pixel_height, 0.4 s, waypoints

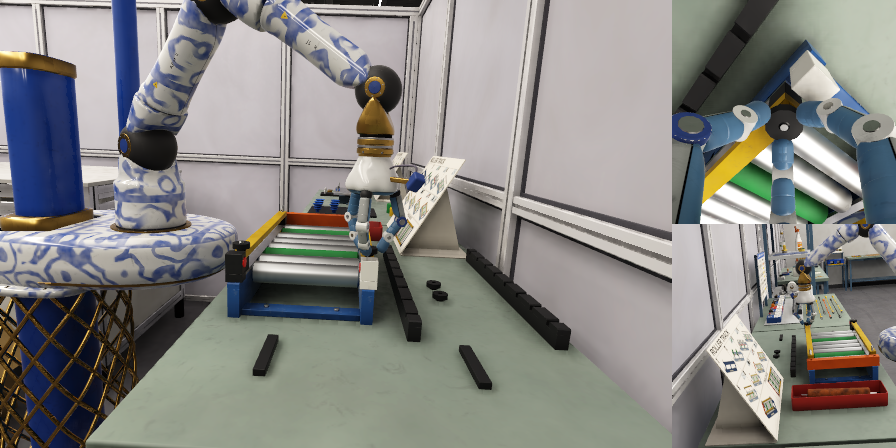R 64 162 665, 0 100 0, -99 0 -16, 24, tips 0 -20 146, 17 10 146, -19 9 146. Base. Camera 286, 1 19 98, 100 -4 0

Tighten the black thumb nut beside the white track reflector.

R369240130500473500508t500495499i505503500m496502500 B500500500
